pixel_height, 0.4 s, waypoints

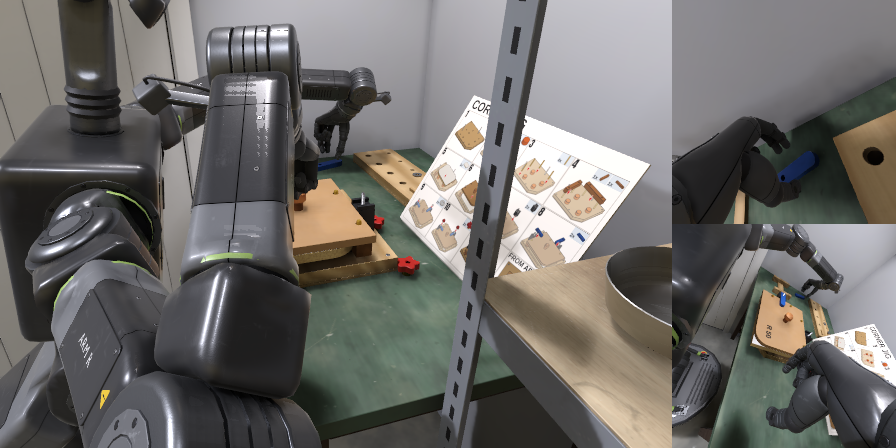R -75 268 516, 0 100 0, 5 0 100, 35, tips 15 12 124, 15 81 125, 6 43 75, -10 40 67, -21 39 59. L -10 447 1277, -15 98 -10, 56 0 -83, 46, tips 15 -16 124, 23 -78 126, 6 -78 125, -10 -40 67, -21 -39 60. Base. Camera 492, 0 47 88, 100 -1 0

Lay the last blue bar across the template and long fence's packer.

R272218224500500500499t500500500m500500500r500500500l501499500 L332155031500500499492t500495500i500505500m500505500r500500500l500500500
